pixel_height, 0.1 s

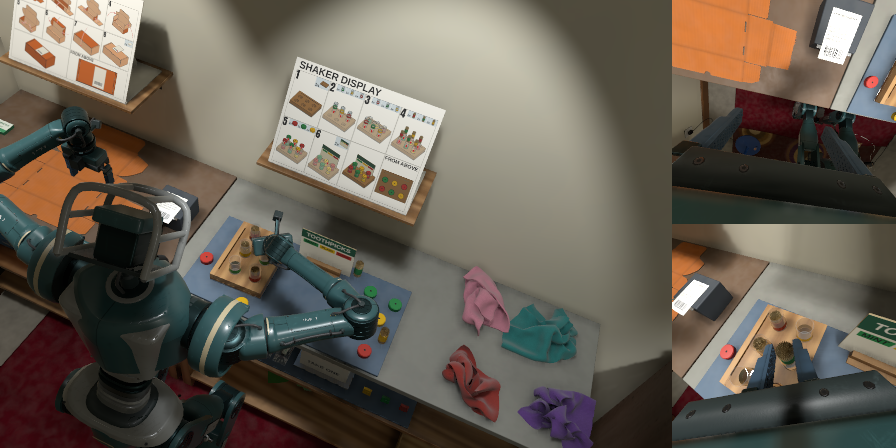R -35 1406 1080, -19 70 68, 96 0 27, 25. L -527 1264 1138, 0 100 0, 92 0 -39, 110. Base. Camera 1566, 9 77 63, 99 -12 0

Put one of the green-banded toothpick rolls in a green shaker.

R266243141500500500495 L091178302 B500500500
